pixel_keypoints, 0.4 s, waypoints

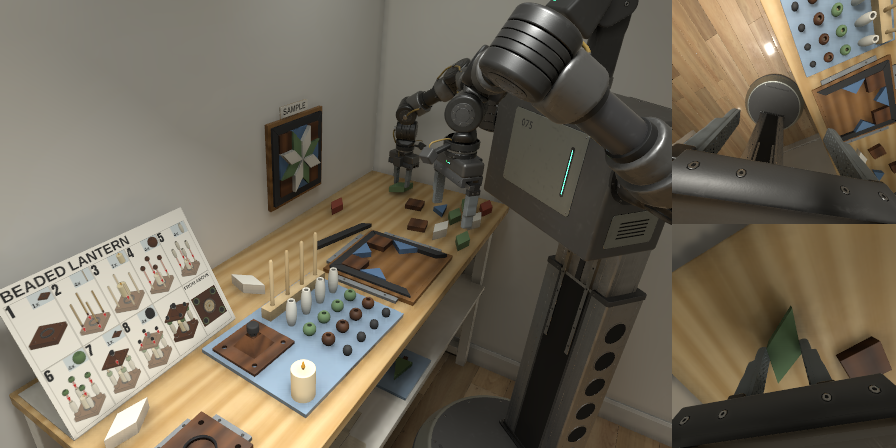R 253 -160 1878, -3 88 47, 72 35 -61, 41. L 242 -31 1020, -3 88 47, -31 -45 84, 110. Base. Camera 779, 3 -88 -47

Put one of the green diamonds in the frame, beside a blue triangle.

R565389457556432453568436463 L623395499599458500630497500 B500500500
